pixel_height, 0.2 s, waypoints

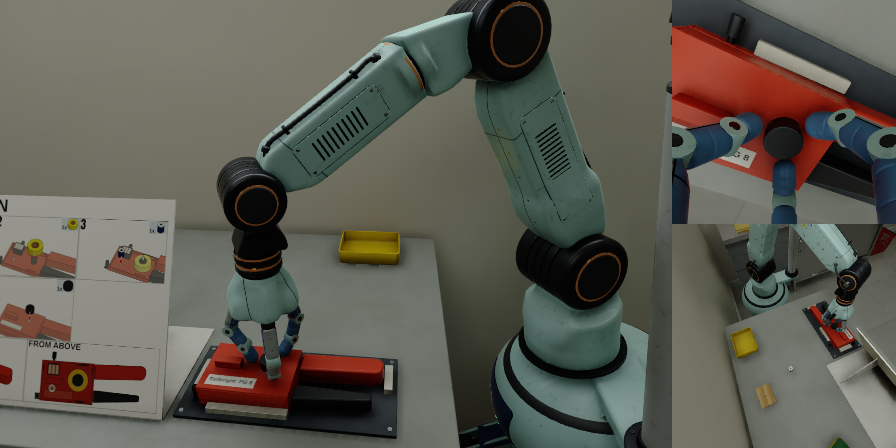R -107 451 491, -1 100 0, 97 1 -24, 35, tips 0 -26 146, 22 13 147, -22 13 146. Camera 508, -1 44 90, 100 3 0

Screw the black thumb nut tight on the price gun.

R268356057500459500501t500500500i500500500m500500500
